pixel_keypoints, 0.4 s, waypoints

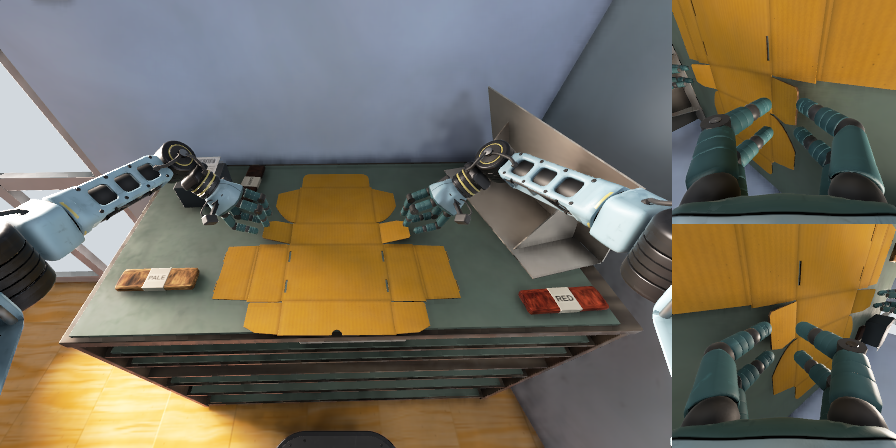R 189 -9 668, -63 53 57, -78 -41 -47, 24, tips 19 -20 131, 19 20 131, -19 19 131, -19 -19 131. L -188 -8 667, 62 52 58, -78 42 46, 25, tips 18 20 131, 19 -21 131, -19 -20 131, -19 19 131. Base. Head 0 48. Camera 1363, 0 -67 -74

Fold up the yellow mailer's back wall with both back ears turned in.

R621457516584505515572492509t500499500i500501500m500501500r500499500 L377458517414505516427492511t500500500i500500500m500500500r500502500 B500500500
